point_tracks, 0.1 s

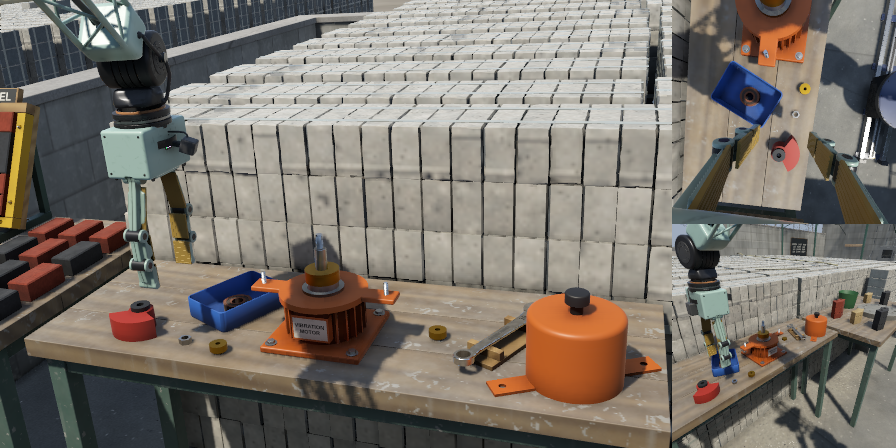R -285 66 1258, 8 94 33, -37 34 -87, 94. Camera 1402, -7 -94 -34
0: (154.3, 194.1, 1.218)
1: (183.9, 249.5, 1.308)
2: (145.9, 275.4, 1.209)

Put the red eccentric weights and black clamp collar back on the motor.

0: (131.6, 207.7, 1.234)
1: (161.9, 261.1, 1.324)
2: (123.0, 288.0, 1.225)
